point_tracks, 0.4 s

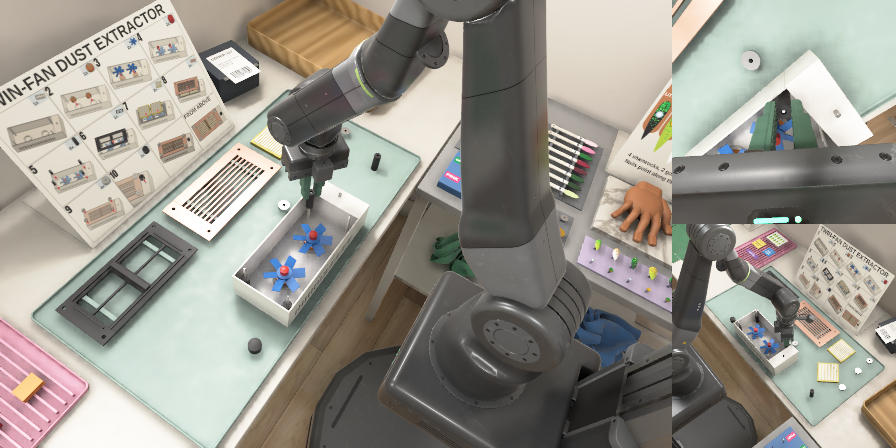R -48 -65 889, -12 57 81, 91 -26 31, 14. Base. Camera 790, 12 -57 -82
0: (315.5, 145.9, 0.792)
1: (302.0, 191.6, 0.884)
2: (318.4, 187.4, 0.895)
base: (0.000, 0.000, 0.000)

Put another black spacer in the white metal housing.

0: (315.1, 149.6, 0.798)
1: (305.0, 193.6, 0.893)
2: (314.5, 191.2, 0.900)
